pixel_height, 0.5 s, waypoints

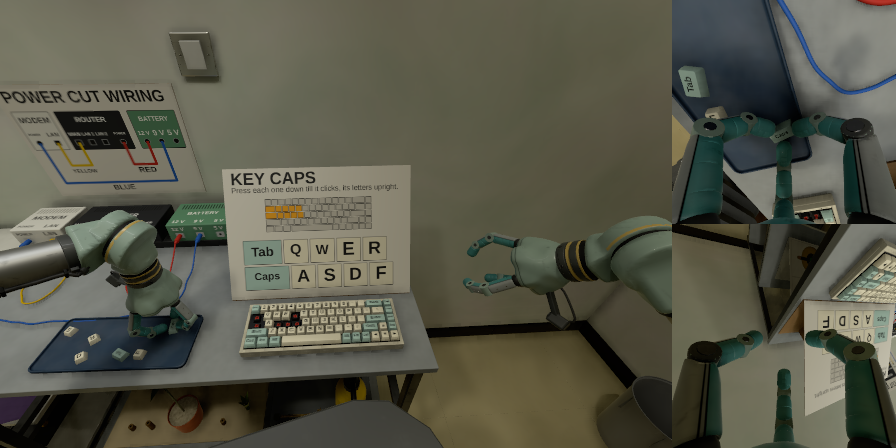R 284 404 382, -44 71 55, -84 -54 2, 56, tips 0 -36 147, 31 18 147, -31 18 146. L -345 525 340, 0 100 0, -24 0 97, 21, tips 0 18 132, 16 -10 132, -16 -9 132. Base. Camera 534, 0 60 80, 100 0 0

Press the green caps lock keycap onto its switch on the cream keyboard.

R478270130500500500499t500500500i500500500m500500500 L173327006500500500501t500499500i500500501m501500500 B500500500
